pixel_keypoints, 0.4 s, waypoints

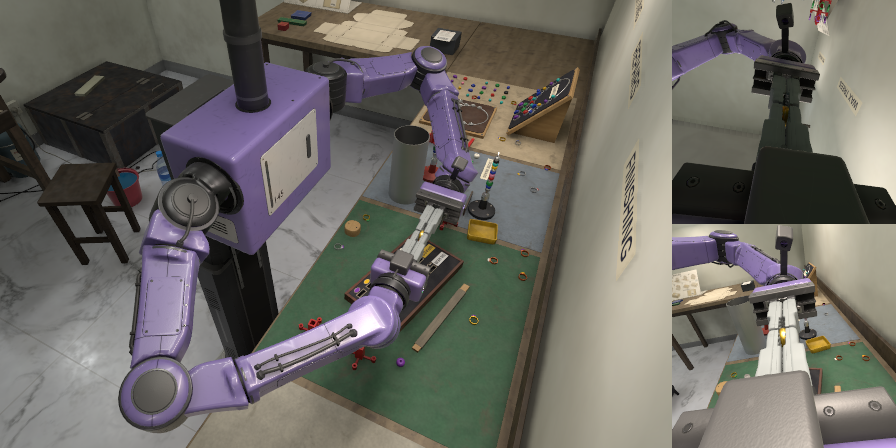R 160 33 861, 47 -62 63, 88 33 -34, 5. L 172 16 878, -48 62 -62, 88 33 -34, 5. Base. Camera 930, -1 -71 -70

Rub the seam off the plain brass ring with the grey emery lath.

R556591498575522497585528499 L606456502596514500577504505
